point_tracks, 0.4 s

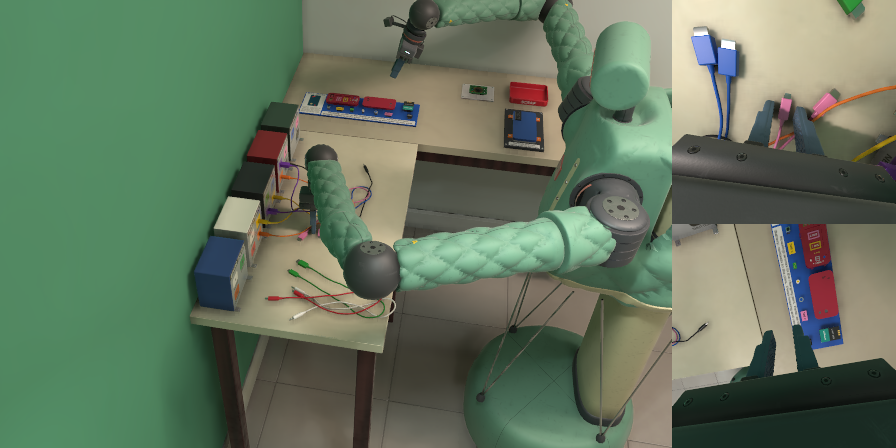R 181 -469 2219, -35 64 68, 18 -67 72, 23. L -42 14 1970, -2 84 54, -100 -6 6, 26. Base. Camera 1366, 1 -73 -68
0: (410.4, 38.2, 2.137)
1: (393.2, 73.8, 2.203)
2: (395.0, 66.6, 2.234)
10: (320.0, 189.9, 1.905)
11: (311.2, 227.6, 1.971)
12: (327.9, 228.7, 1.968)
base: (0.000, 0.000, 0.000)

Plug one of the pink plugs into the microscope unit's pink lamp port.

0: (410.5, 38.2, 2.137)
1: (393.3, 73.8, 2.203)
2: (395.0, 66.6, 2.234)
10: (320.1, 190.1, 1.905)
11: (316.0, 228.0, 1.971)
12: (323.3, 228.5, 1.969)
